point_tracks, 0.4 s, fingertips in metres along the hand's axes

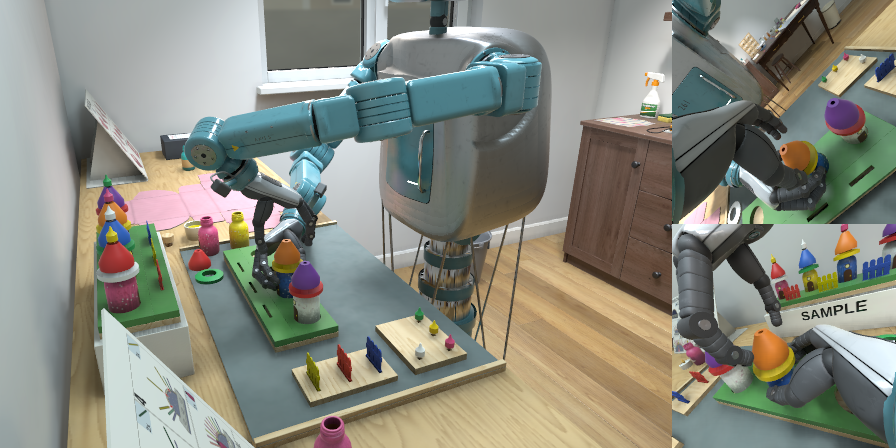R -90 101 976, 35 75 -56, -92 15 -37, 37, tips 13 20 124, 21 71 125, 5 73 125. L -92 34 946, 5 92 40, -94 18 -29, 66, tips 14 -7 125, 21 -89 125, 4 -87 125. Base. Camera 520, -1 -93 -37
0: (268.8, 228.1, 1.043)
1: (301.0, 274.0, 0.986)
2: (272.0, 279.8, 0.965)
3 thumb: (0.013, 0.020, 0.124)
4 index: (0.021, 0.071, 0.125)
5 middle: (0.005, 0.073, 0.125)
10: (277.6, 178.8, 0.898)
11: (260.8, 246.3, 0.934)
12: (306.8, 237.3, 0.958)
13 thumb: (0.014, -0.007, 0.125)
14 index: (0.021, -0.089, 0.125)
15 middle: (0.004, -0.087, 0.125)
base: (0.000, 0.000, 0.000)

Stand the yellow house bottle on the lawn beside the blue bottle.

0: (268.2, 229.2, 1.044)
1: (296.5, 276.1, 0.985)
2: (275.1, 280.4, 0.969)
3 thumb: (0.013, 0.053, 0.113)
4 index: (0.020, 0.053, 0.120)
5 middle: (0.005, 0.064, 0.123)
10: (276.9, 170.4, 0.893)
11: (260.7, 238.6, 0.928)
12: (306.3, 229.8, 0.952)
14 index: (0.021, -0.086, 0.125)
15 middle: (0.004, -0.088, 0.126)
